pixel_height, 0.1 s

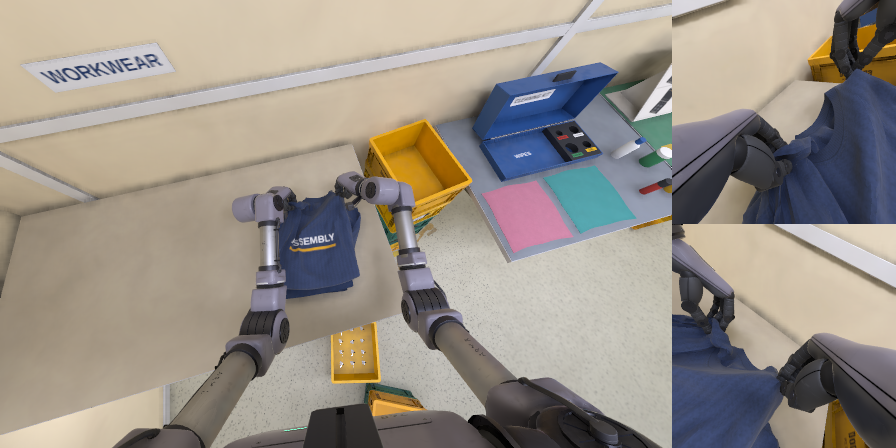R 19 711 384, -19 98 -1, -49 -9 87, 0, tips 12 52 119, 21 57 125, 5 56 125, -11 51 122, -29 52 109. L -163 749 357, 21 98 -4, -21 1 -98, 0, tips 15 -47 121, 21 -59 125, 5 -57 125, -11 -52 122, -29 -53 110. Base. Camera 834, 0 93 36, 100 0 0

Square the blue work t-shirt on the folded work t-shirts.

R340195123t509528481i498476488m500489494r500500500l500500500 L292206081499501501500t505472483i498522490m500511495r500500500l499499500 B500500500
